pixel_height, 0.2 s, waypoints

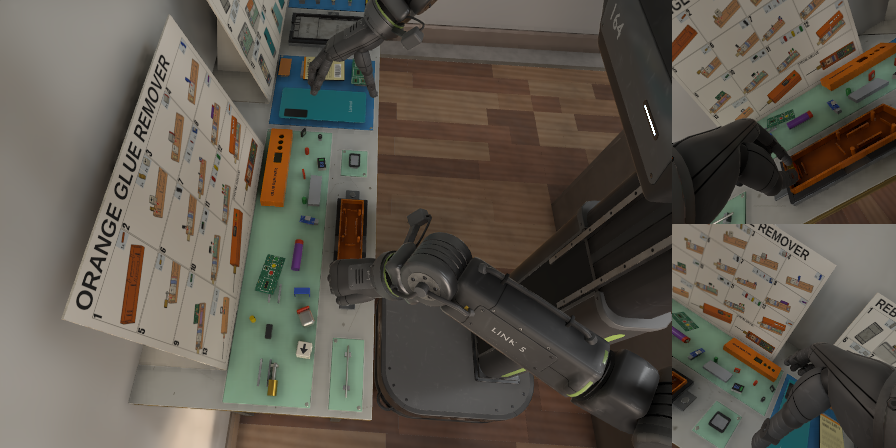R 25 543 524, -1 98 -21, -100 0 7, 81, tips 13 -10 103, 18 89 104, 3 90 105, -11 90 102, -24 88 86. L 35 653 231, 0 98 20, 100 0 1, 2, tips 13 -29 104, 14 -48 105, 5 -38 52, -9 -35 47, -18 -35 43. Base. Camera 687, 2 89 45, 100 -2 0

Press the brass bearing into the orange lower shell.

R343089144t500500500i500500500m500500500r500500500l500500500 L347276035475500500498t501491497i501510496r500500500l500500500 B500500500
